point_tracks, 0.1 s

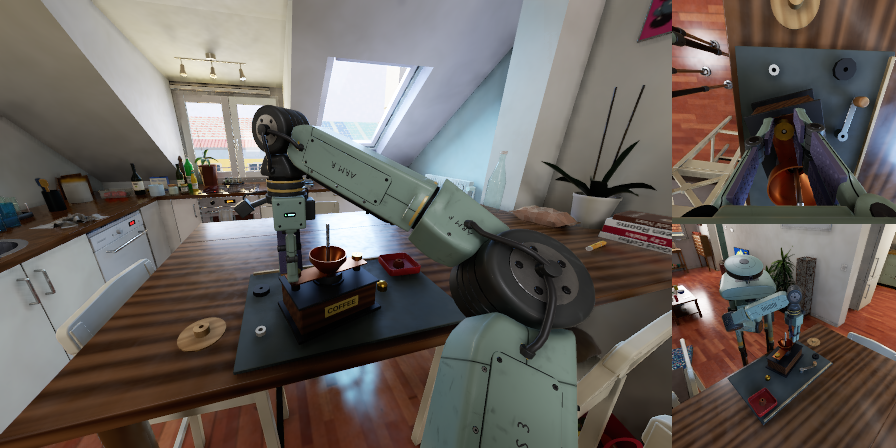R -86 86 435, -1 94 33, -28 -32 90, 24. Base. Head 13 19. Camera 352, 0 -95 -32
0: (286.7, 207.3, 0.395)
1: (291.9, 273.0, 0.415)
2: (289.6, 261.8, 0.455)
base: (0.000, 0.000, 0.000)
head: (0.226, 0.331)

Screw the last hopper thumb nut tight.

0: (287.0, 207.0, 0.397)
1: (286.7, 271.5, 0.420)
2: (294.5, 261.5, 0.455)
